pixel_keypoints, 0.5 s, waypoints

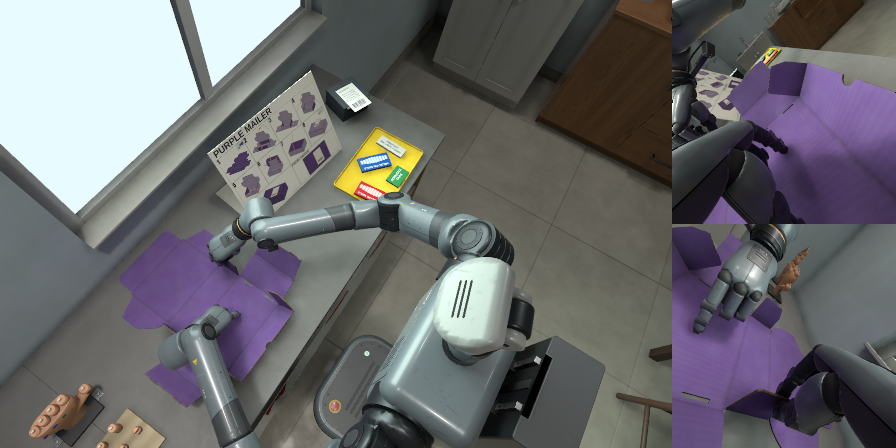R -325 103 1234, -26 37 89, -81 41 -41, 0, tips 16 41 123, 24 53 125, 6 44 72, -13 40 64. L -317 290 1191, -13 36 93, -54 76 -37, 64, tips 17 10 122, 28 -97 126, 6 -44 75, -13 -40 67. Camera 1232, 6 -44 -90

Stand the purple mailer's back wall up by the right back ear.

R393537484394553486388557486t503517493i498482492m500500495r500500495 L383646514380671514396640510t501496500i499508502m500500500r500500500
